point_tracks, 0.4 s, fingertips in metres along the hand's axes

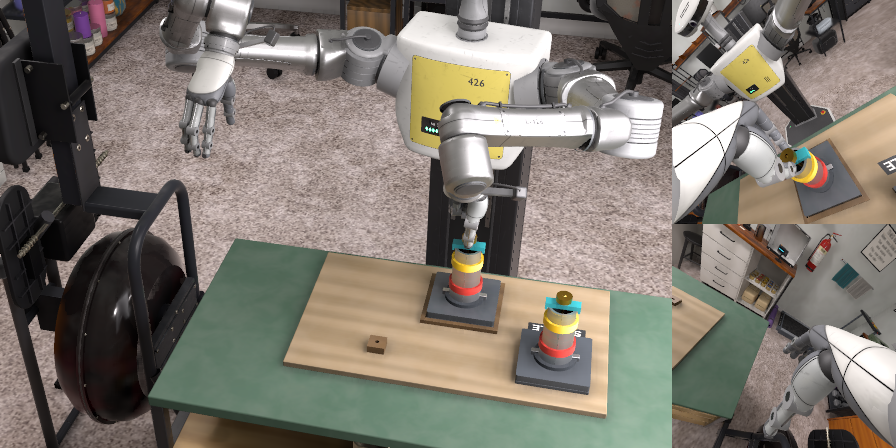R -218 -166 1812, 1 81 58, -40 53 -74, 104, tips 9 -10 133, 25 112 135, 7 113 135, -11 113 131. L 233 17 1703, 0 81 59, -17 58 -80, 10, tips 15 -31 134, 17 -66 135, 7 -48 67, -11 -47 60. Base. Camera 2029, -1 -82 -58
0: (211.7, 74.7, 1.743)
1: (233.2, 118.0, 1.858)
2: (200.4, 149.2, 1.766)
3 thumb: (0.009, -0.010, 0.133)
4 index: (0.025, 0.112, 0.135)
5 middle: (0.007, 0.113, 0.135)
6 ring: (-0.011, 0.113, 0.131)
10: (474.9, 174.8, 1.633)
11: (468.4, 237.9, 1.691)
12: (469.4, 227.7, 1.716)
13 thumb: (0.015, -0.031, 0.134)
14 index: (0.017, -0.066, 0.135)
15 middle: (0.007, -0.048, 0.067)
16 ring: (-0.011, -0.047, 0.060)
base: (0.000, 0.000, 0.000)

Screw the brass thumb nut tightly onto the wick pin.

0: (211.9, 74.4, 1.743)
1: (233.4, 117.7, 1.859)
2: (200.7, 148.9, 1.767)
10: (474.6, 173.8, 1.633)
11: (466.6, 236.7, 1.692)
12: (473.0, 227.6, 1.713)
14 index: (0.017, -0.068, 0.135)
15 middle: (0.007, -0.048, 0.068)
16 ring: (-0.011, -0.046, 0.061)
